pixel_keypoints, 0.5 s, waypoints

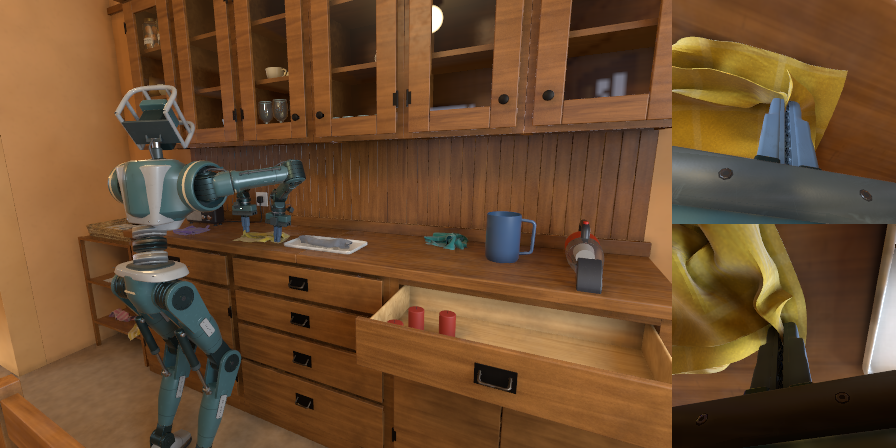R -275 72 1713, -8 97 25, 92 17 -34, 2. L -434 26 1773, 4 98 20, -93 -4 38, 2. Base. Camera 599, -3 -98 -20

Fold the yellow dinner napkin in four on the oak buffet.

R441485501437521502444523499 L408470500409507499411507501
